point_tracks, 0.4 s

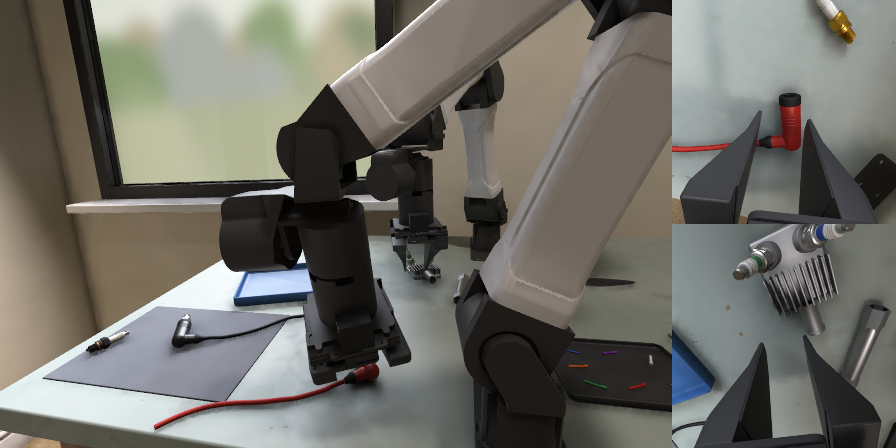R 146 75 657, 8 97 22, 99 -6 -12, 34. L 18 140 421, 16 88 46, 97 -21 7, 39. Camera 263, -5 -97 -22
0: (411.8, 199.3, 0.630)
1: (399.3, 264.1, 0.660)
2: (429.0, 262.8, 0.654)
10: (334.3, 257.5, 0.366)
11: (374.6, 336.0, 0.423)
12: (326.1, 347.9, 0.419)

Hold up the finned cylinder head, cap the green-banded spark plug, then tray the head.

0: (414.5, 209.8, 0.636)
1: (401.5, 274.1, 0.663)
2: (431.0, 272.8, 0.658)
10: (337.2, 271.9, 0.372)
11: (376.6, 347.4, 0.429)
12: (328.7, 359.3, 0.424)
